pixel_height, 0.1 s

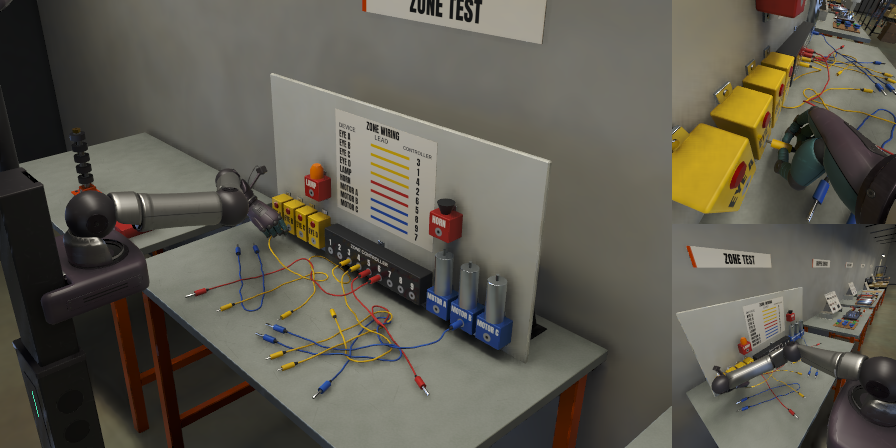R -190 1028 2001, 37 88 30, 63 0 -78, 0, tips 17 35 106, 18 57 108, 7 45 63, -10 43 56, -22 41 51. Base. Camera 1077, -1 45 89, 100 2 0

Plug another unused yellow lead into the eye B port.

R283231052500500500499t503521486i505479485m500500500r500500500l501499501 B500500500
